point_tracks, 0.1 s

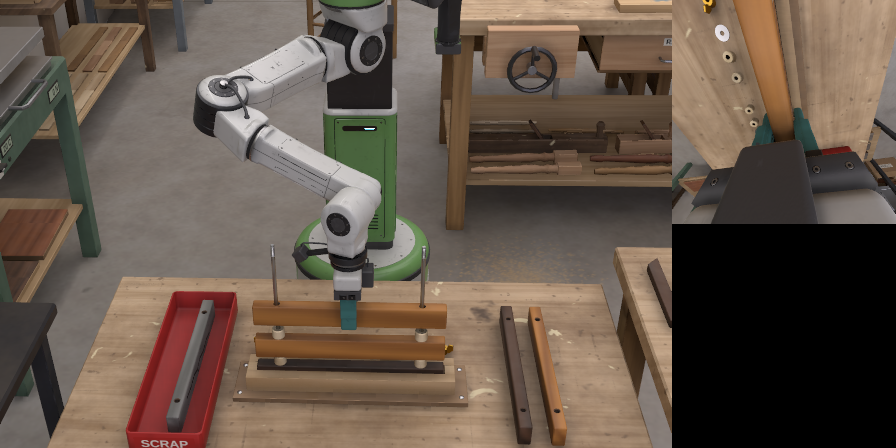R 25 174 1728, 3 85 53, -5 53 -85, 28. Base. Camera 1967, -2 -85 -53
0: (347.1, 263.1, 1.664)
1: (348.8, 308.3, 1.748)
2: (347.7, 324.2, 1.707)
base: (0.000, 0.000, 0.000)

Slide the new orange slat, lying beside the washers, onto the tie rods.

0: (347.1, 268.3, 1.670)
1: (348.6, 317.7, 1.742)
2: (348.1, 324.4, 1.725)
